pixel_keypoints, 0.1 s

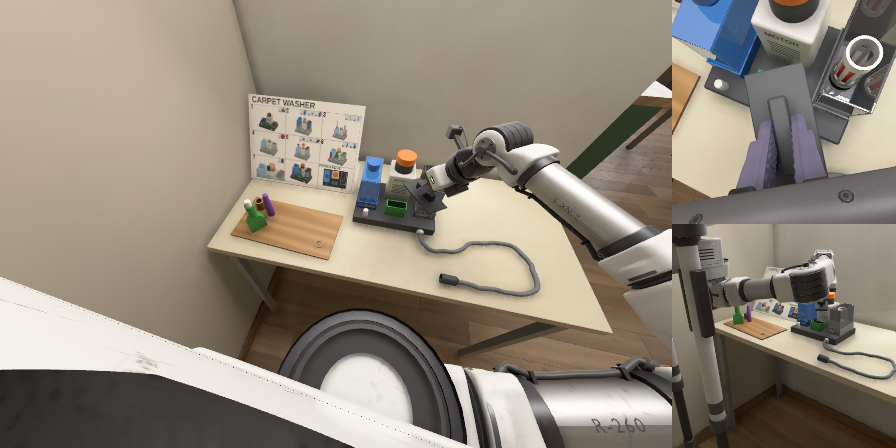R 239 -91 593, -18 19 97, 93 -29 23, 15. Base. Camera 1379, 0 -60 -80

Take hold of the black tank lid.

R625398491590430500600428492
